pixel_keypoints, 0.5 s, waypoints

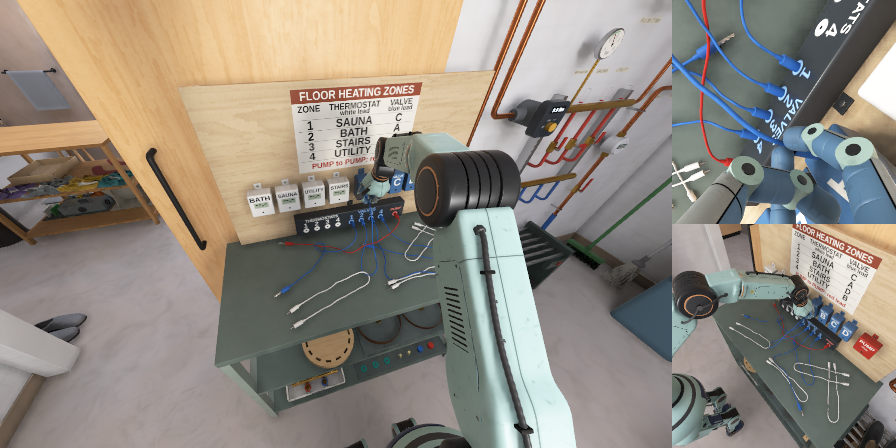R 124 -86 845, -11 46 88, -26 -87 42, 14, tips 0 28 103, 11 2 145, -5 2 143. Base. Camera 685, 0 -75 -66

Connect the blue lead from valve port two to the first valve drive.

R540434502533467505531460499t500500500i491499496m517499490
